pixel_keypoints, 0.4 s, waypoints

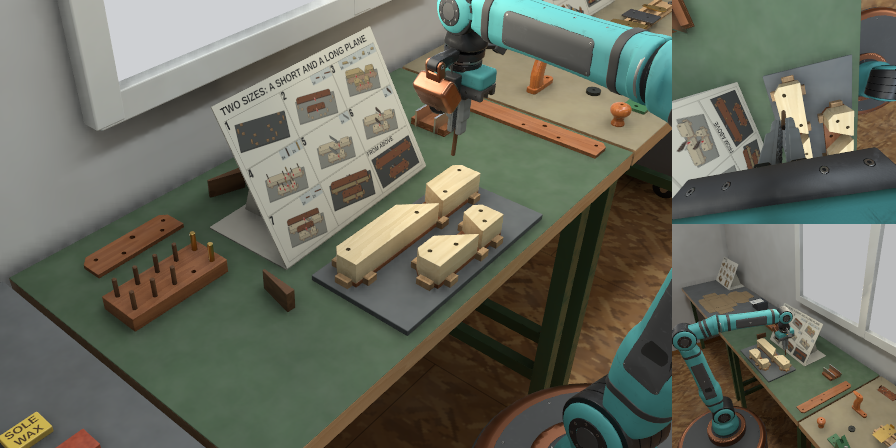R 218 -178 1443, 0 81 59, 75 39 -54, 7. Base. Camera 1730, -1 -80 -60

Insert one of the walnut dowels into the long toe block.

R631271513621358512630364514 B500500500
